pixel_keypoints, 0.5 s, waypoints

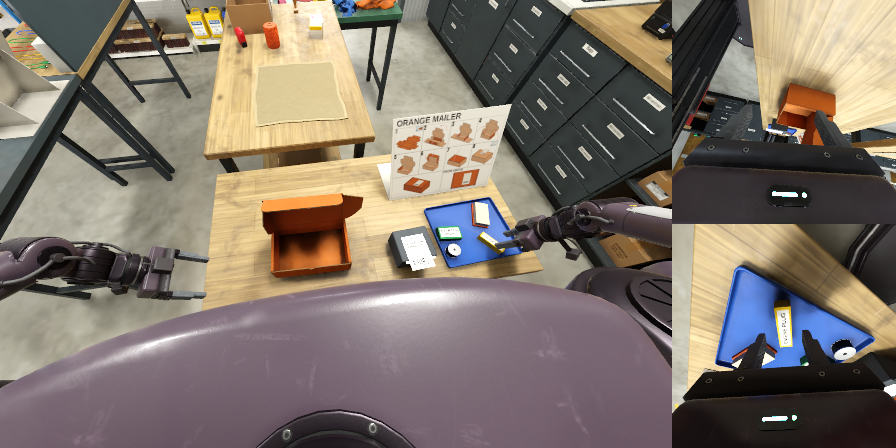R 566 53 755, -19 26 95, -71 62 -32, 51. L -354 139 592, 67 27 69, -23 -81 54, 90. Base. Head -9 63. Camera 764, 0 -45 -89

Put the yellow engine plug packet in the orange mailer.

R687515566659516555649535557 L309568500368549500364607500 B500500500
